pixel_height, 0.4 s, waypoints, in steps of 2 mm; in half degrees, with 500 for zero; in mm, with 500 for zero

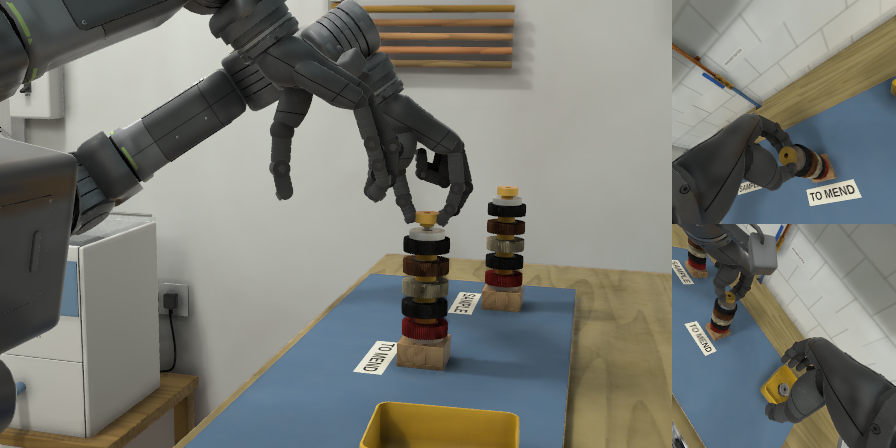R -4 113 827, 0 100 0, 99 0 14, 67, tips 15 5 124, 21 87 125, 4 88 125, -12 88 122, -27 90 109. L 107 171 1026, 0 100 1, -100 0 8, 20, tips 16 -29 124, 25 -65 125, 7 -64 125, -10 -40 60, -21 -40 54. Camera 1233, 0 18 98, 100 -1 0

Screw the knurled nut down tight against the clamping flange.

R329184560500500500499t500500500i500501500m500500500r500500500l500500500 L426211531499600500485t501475490i497515495m499514494r500499497l500499498
